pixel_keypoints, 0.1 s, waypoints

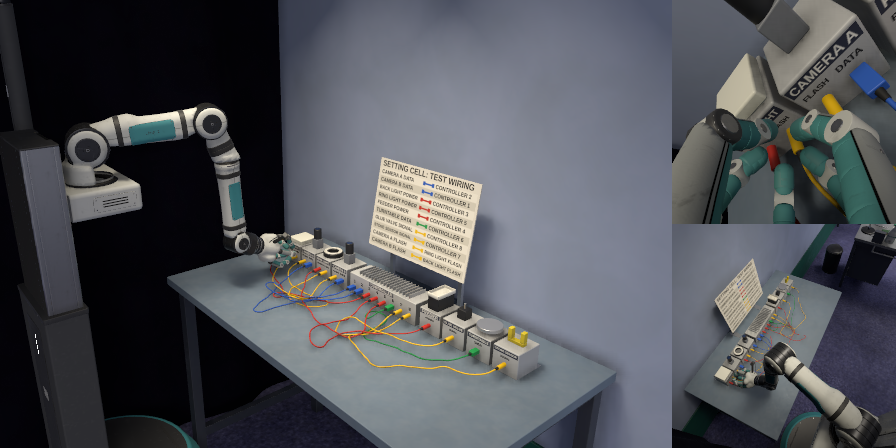R -171 100 2260, 62 17 77, -48 85 20, 31, tips 0 -22 146, 21 -7 146, 13 18 146, -15 21 147, -21 -7 146. Base. Camera 1748, 0 -94 -34

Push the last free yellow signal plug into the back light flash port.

R424519481449514486441539485t500490500i508497500m505508500r496505499l492497500 B500500500
